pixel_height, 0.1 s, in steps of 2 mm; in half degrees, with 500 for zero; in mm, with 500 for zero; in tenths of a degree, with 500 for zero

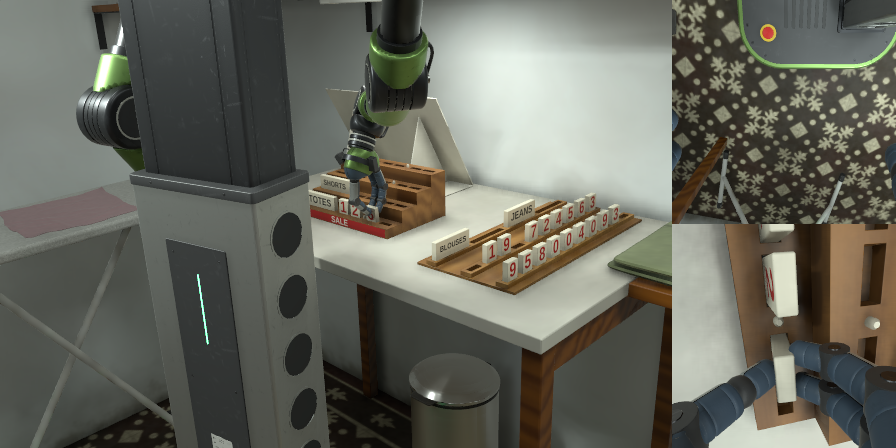R 49 482 1494, 15 98 14, 71 -21 68, 5, tips 0 -11 144, 12 11 146, -12 11 146. L -242 626 1243, 2 100 2, -66 3 -75, 126, tips 0 75 145, 12 -74 147, -12 -74 147. Base. Camera 1398, -2 33 94, 100 7 0

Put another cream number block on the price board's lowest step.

R370207458500500500495t500503498i500497499m500497498 L237320386
